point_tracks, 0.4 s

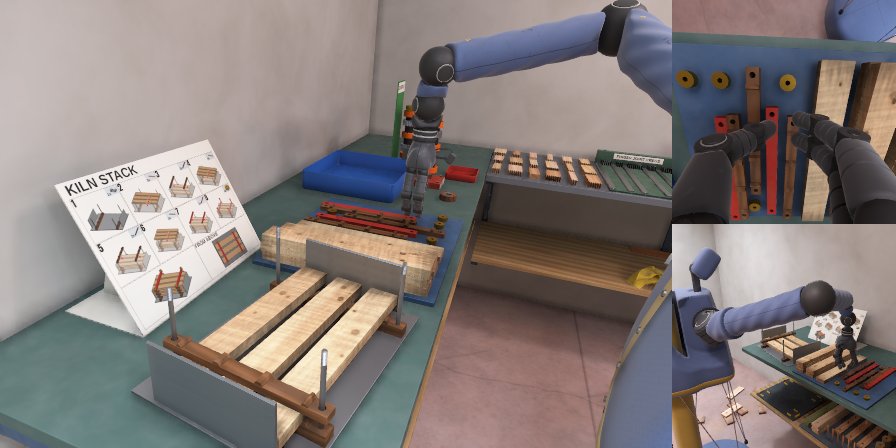R 211 -46 1200, -6 93 37, -39 32 -86, 19, tips 0 -21 176, 15 20 178, -15 21 178. Base. Camera 1372, 5 -92 -39
0: (420.0, 161.6, 1.156)
1: (416.0, 203.5, 1.217)
2: (412.6, 207.8, 1.184)
3: (0.000, -0.021, 0.176)
4: (0.015, 0.020, 0.178)
5: (-0.015, 0.021, 0.178)
base: (0.000, 0.000, 0.000)

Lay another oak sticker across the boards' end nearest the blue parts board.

0: (426.5, 160.2, 1.204)
1: (422.6, 200.5, 1.266)
2: (419.6, 204.6, 1.233)
3: (0.000, -0.021, 0.177)
